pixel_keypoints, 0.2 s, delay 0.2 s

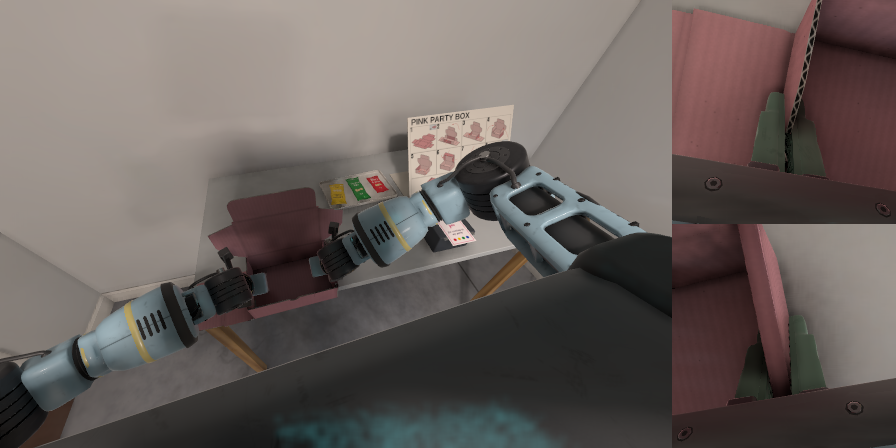R -22 121 704, -13 23 96, 96 -20 18, 10. L -234 171 669, -13 20 97, 97 -19 17, 2. Base. Head -17 49. Camera 1417, 0 -66 -75

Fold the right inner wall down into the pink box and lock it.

R497564531490568528496566525 L405595501419590500413592502 B500500500 E501500
